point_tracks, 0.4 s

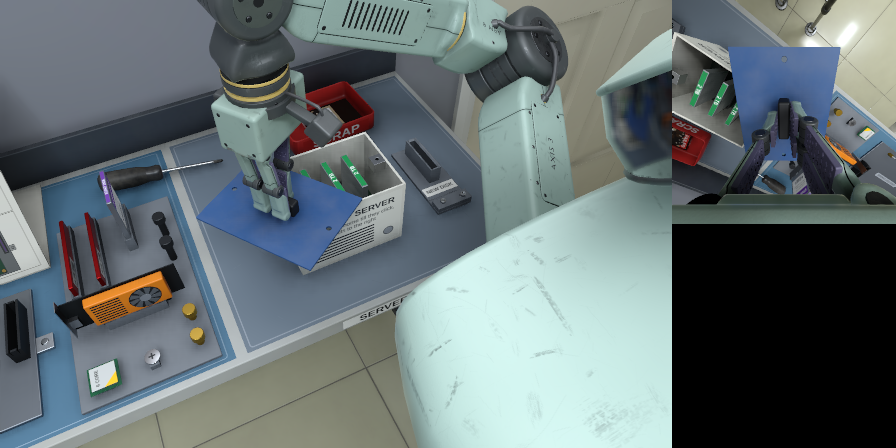R -68 -34 603, 4 65 76, -50 67 -55, 13. Camera 611, -4 -64 -77
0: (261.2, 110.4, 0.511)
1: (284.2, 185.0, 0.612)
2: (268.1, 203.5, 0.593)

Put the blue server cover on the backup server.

0: (314.1, 69.6, 0.564)
1: (319.1, 147.1, 0.662)
2: (322.9, 157.3, 0.650)
